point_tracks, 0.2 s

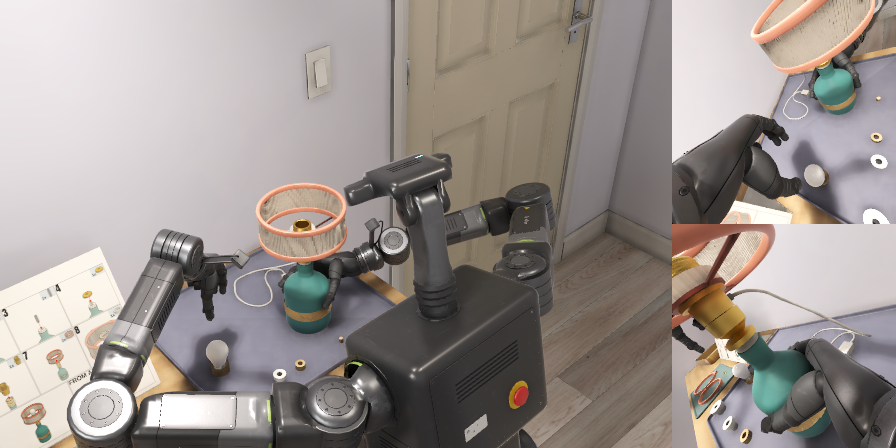R -66 148 1646, -54 73 -42, -81 -32 48, 96, tips 15 -10 123, 20 104 124, 4 98 126, -12 100 122, -28 106 101. L -234 147 1490, 4 82 57, -8 58 -81, 59, tips 15 -10 125, 24 -84 126, 6 -84 125, -10 -40 66, -22 -39 60. Base. Camera 1910, -3 -81 -58
0: (334.2, 250.5, 1.696)
1: (325.9, 303.1, 1.618)
2: (282.4, 283.1, 1.674)
3: (0.015, -0.010, 0.123)
4: (0.020, 0.104, 0.124)
5: (0.004, 0.098, 0.126)
6: (-0.012, 0.100, 0.122)
7: (-0.028, 0.106, 0.101)
10: (204.7, 249.6, 1.421)
11: (208.8, 313.3, 1.457)
12: (217.3, 286.2, 1.522)
13: (0.015, -0.010, 0.125)
14: (0.024, -0.084, 0.126)
15: (0.006, -0.084, 0.125)
16: (-0.010, -0.040, 0.066)
17: (-0.022, -0.039, 0.060)
base: (0.000, 0.000, 0.000)

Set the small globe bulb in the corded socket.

0: (333.7, 250.5, 1.695)
1: (322.6, 301.8, 1.621)
2: (284.6, 284.3, 1.669)
3: (0.014, -0.006, 0.124)
4: (0.021, 0.100, 0.125)
5: (0.004, 0.091, 0.126)
6: (-0.012, 0.096, 0.123)
10: (204.0, 271.1, 1.438)
11: (209.0, 333.6, 1.474)
12: (215.6, 306.0, 1.539)
15: (0.007, -0.084, 0.125)
17: (-0.021, -0.039, 0.060)
